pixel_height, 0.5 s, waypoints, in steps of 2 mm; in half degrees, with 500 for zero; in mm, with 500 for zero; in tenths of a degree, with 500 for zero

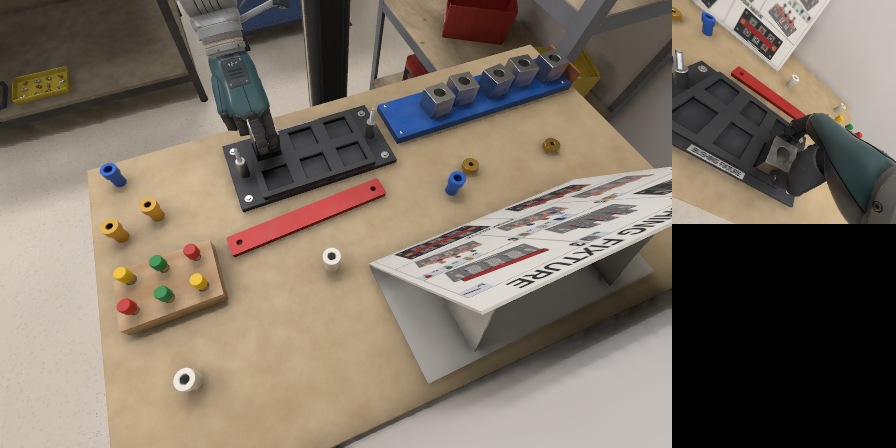R -131 475 427, 0 100 0, 37 0 -93, 38, tips 15 21 124, 24 74 125, 6 74 125, -11 43 56, -22 42 51. Base. Camera 1386, 0 89 46, 100 0 0

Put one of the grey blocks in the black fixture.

R260134455502502491485t503533489i498484496m499485495r500500500l501500501 B500500500
